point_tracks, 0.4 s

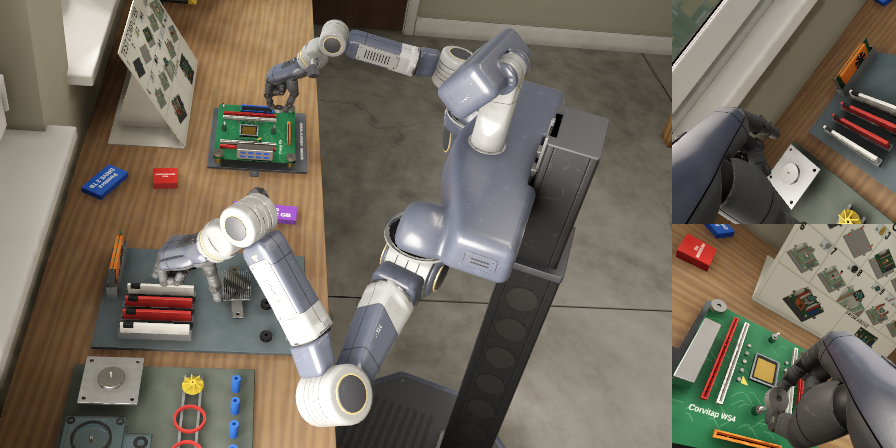R -142 -295 2084, -12 75 65, -98 -19 4, 8, tips 16 31 124, 15 64 126, 7 45 63, -10 43 56, -22 42 51. L -256 103 1420, -12 74 66, 93 31 -19, 72, tips 15 13 123, 15 -106 123, 6 -43 74, -10 -40 66, -21 -39 59. Base. Camera 1293, 11 -74 -66
0: (281.9, 63.7, 2.006)
1: (283.9, 106.4, 2.084)
2: (272.9, 104.4, 2.085)
3: (0.016, 0.031, 0.124)
4: (0.015, 0.064, 0.126)
5: (0.007, 0.045, 0.063)
6: (-0.010, 0.043, 0.056)
7: (-0.022, 0.042, 0.051)
10: (185.4, 231.6, 1.342)
11: (209.6, 292.3, 1.412)
12: (161.4, 274.6, 1.429)
13: (0.015, 0.013, 0.123)
14: (0.015, -0.106, 0.123)
15: (0.006, -0.043, 0.074)
16: (-0.010, -0.040, 0.066)
17: (-0.021, -0.039, 0.059)
base: (0.000, 0.000, 0.000)

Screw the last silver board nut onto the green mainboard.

0: (284.0, 56.0, 2.057)
1: (284.5, 97.5, 2.136)
2: (276.9, 96.2, 2.137)
3: (0.017, 0.043, 0.121)
4: (0.017, 0.050, 0.122)
6: (-0.010, 0.044, 0.055)
7: (-0.021, 0.042, 0.051)
10: (185.4, 231.5, 1.342)
11: (209.7, 292.2, 1.412)
12: (161.3, 274.5, 1.429)
13: (0.015, 0.012, 0.123)
14: (0.015, -0.106, 0.124)
